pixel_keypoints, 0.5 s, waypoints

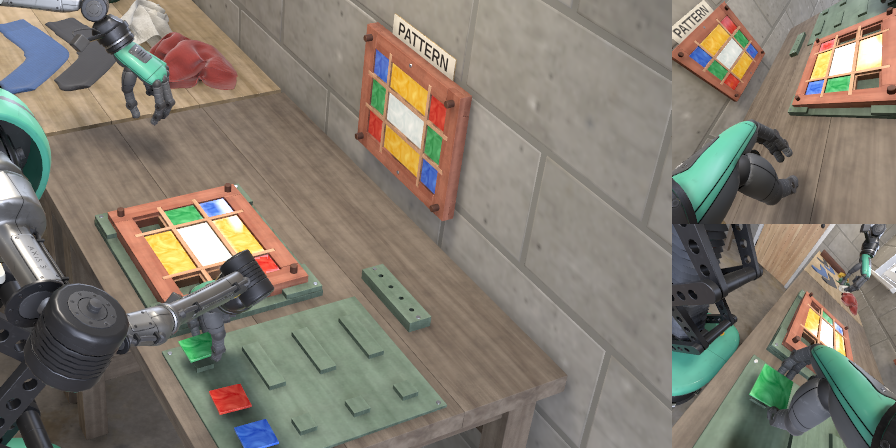R -197 181 1694, -6 81 58, -47 -54 70, 45, tips 15 17 124, 24 77 125, 6 77 125, -10 40 61, -20 39 54. L -366 -212 2107, -7 82 57, -95 -22 20, 26, tips 15 -26 125, 24 -67 126, 7 -67 125, -10 -40 66, -22 -39 59. Base. Camera 1159, 7 -82 -57

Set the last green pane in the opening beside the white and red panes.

R370502537392597545378570538t500503500i500499500m500497500r499501499l499501500 L309251500299331500323338500t499500500i500500500m500500500r500499500l500500500 B500500500
